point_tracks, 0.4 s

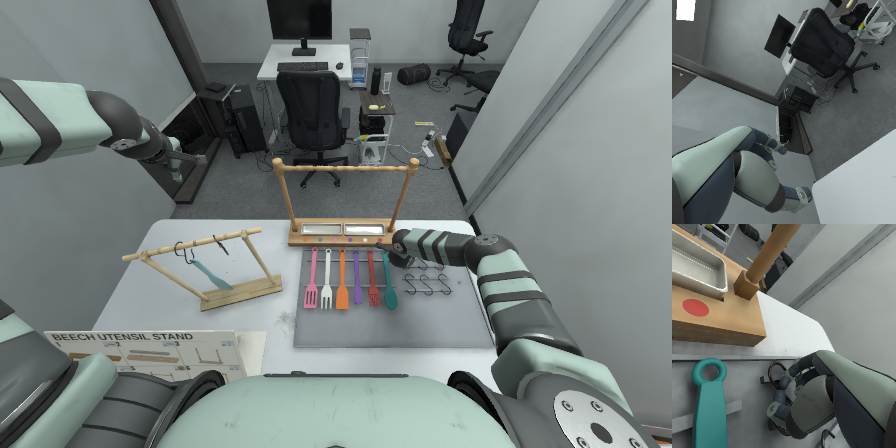R 266 144 875, 0 57 82, 80 -49 35, 0, tips 15 31 90, 17 45 91, 6 38 53, -8 36 47. L -387 -134 553, -26 51 82, 28 85 -45, 32, tips 13 -10 104, 13 -74 105, 5 -36 62, -9 -33 55. Base. Head 0 55. Camera 807, 0 -57 -82
0: (412.0, 244.6, 0.776)
1: (401.4, 261.2, 0.871)
2: (405.0, 258.4, 0.878)
3: (0.015, 0.031, 0.090)
4: (0.017, 0.045, 0.091)
5: (0.006, 0.038, 0.053)
6: (-0.008, 0.036, 0.047)
10: (160.0, 126.7, 0.455)
11: (178.1, 176.8, 0.541)
12: (178.7, 161.1, 0.565)
13: (0.013, -0.010, 0.104)
14: (0.013, -0.074, 0.105)
15: (0.005, -0.036, 0.062)
16: (-0.009, -0.033, 0.055)
base: (0.000, 0.000, 0.000)
head: (0.002, 0.960)

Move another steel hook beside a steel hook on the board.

0: (413.0, 243.5, 0.769)
1: (401.3, 261.1, 0.862)
2: (406.7, 256.8, 0.872)
3: (0.015, 0.025, 0.090)
4: (0.015, 0.058, 0.092)
5: (0.006, 0.038, 0.058)
6: (-0.008, 0.034, 0.053)
10: (205.7, 149.0, 0.480)
11: (218.1, 190.4, 0.572)
12: (221.2, 180.9, 0.589)
13: (0.013, -0.025, 0.104)
14: (0.013, -0.058, 0.105)
